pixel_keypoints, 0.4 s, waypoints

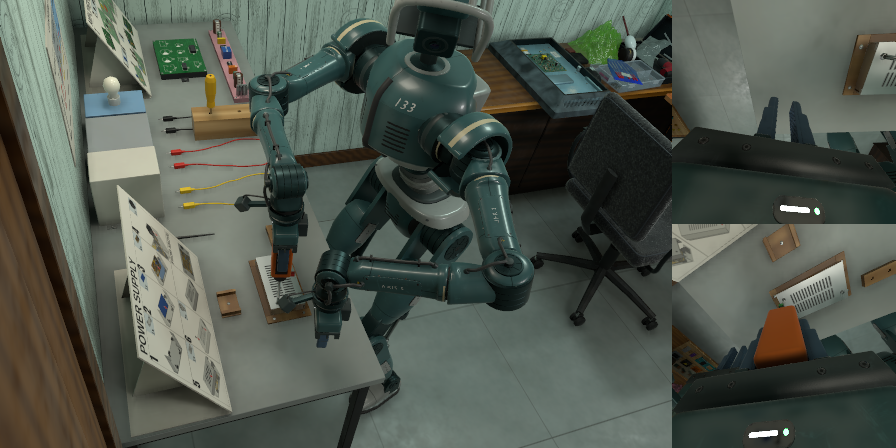R -112 68 1246, -12 70 70, -9 -71 70, 42. L -30 231 1229, -13 70 70, -6 -71 70, 18. Base. Camera 1129, 12 -70 -70

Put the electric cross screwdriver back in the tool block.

R449459474447537479445511472 L491613500484655500485678500 B500500500
